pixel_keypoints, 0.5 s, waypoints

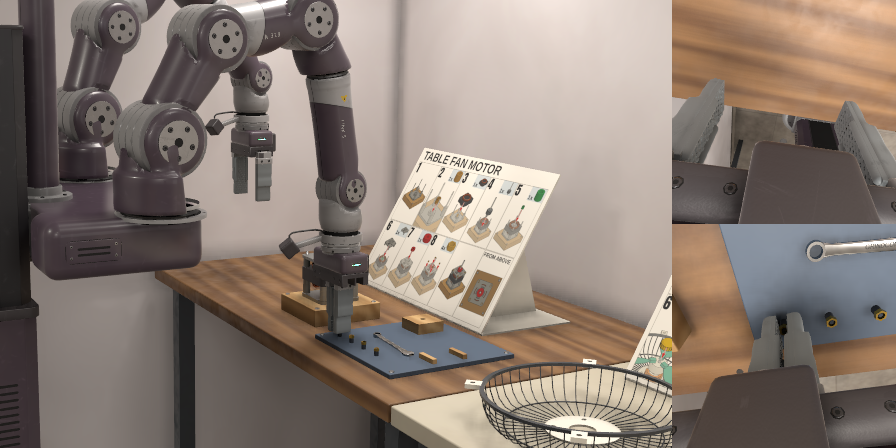R 6 162 1710, -1 98 18, 51 16 -84, 7. L -167 -65 2082, -2 98 18, 49 17 -86, 94. Base. Camera 493, 2 -98 -18

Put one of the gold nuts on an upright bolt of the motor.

R501480502495587497507587508 L415359500427456500403444500 B500500500
